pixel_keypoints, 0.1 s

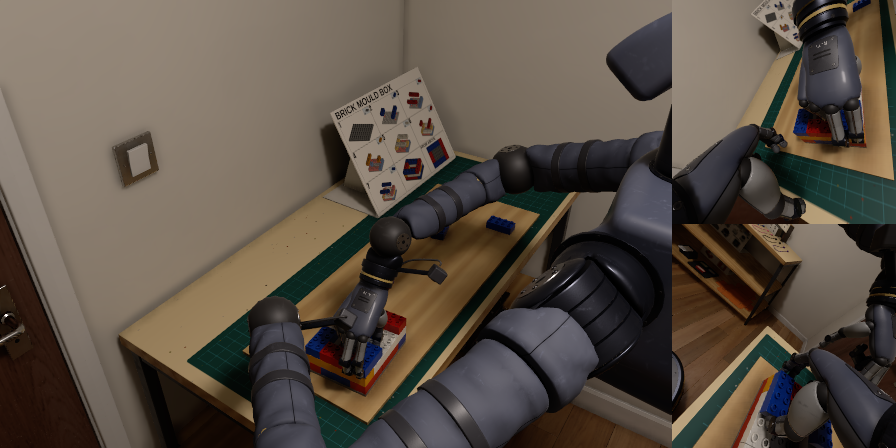R 53 239 1056, 1 83 56, -54 47 -69, 58, tips 15 10 124, 24 82 125, 7 82 125, -10 43 56, -22 41 51. L -75 239 1002, 4 83 55, 13 54 -83, 76, tips 15 -1 124, 24 -92 126, 6 -92 125, -10 -40 66, -22 -39 60. Camera 852, -4 -84 -55

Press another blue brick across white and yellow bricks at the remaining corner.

R529633509537691503519723513t502535493i498483498m499485496r500499500l501499501 L449630500457740502454681498t500500500i500500500m500500500r500500500l500500500
